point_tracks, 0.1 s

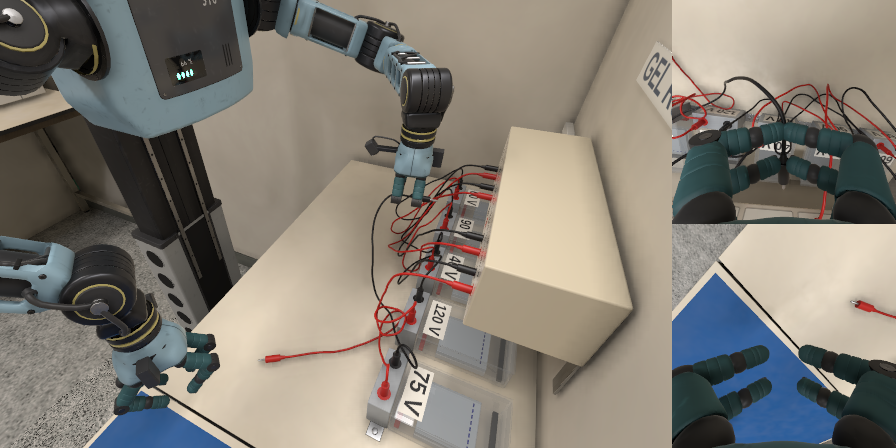R -227 243 489, 14 81 57, 89 -35 28, 24, tips 19 -20 109, 19 20 109, -19 20 109, -19 -20 109. L 143 -43 670, 1 76 64, 29 -62 73, 0, tips 19 5 107, 19 -5 107, -19 -10 106, -19 10 106. Base. Camera 580, -2 -78 -63
0: (142.9, 338.5, 0.421)
1: (165.5, 395.6, 0.483)
2: (196.2, 380.9, 0.495)
3: (0.019, -0.020, 0.109)
4: (0.019, 0.020, 0.109)
5: (-0.019, 0.020, 0.109)
6: (-0.019, -0.020, 0.109)
10: (414.8, 147.4, 0.592)
11: (406.7, 198.9, 0.677)
12: (405.4, 204.6, 0.662)
13: (0.019, 0.005, 0.107)
14: (0.019, -0.005, 0.107)
15: (-0.019, -0.010, 0.106)
16: (-0.019, 0.010, 0.106)
base: (0.000, 0.000, 0.000)

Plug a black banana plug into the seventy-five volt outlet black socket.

0: (143.1, 338.5, 0.421)
1: (165.6, 395.7, 0.483)
2: (196.5, 380.9, 0.496)
3: (0.019, -0.021, 0.109)
5: (-0.019, 0.021, 0.109)
10: (448.3, 150.3, 0.589)
11: (437.2, 202.5, 0.672)
12: (435.1, 207.8, 0.658)
13: (0.019, -0.009, 0.093)
14: (0.019, 0.015, 0.084)
15: (-0.019, 0.012, 0.084)
16: (-0.019, -0.011, 0.084)
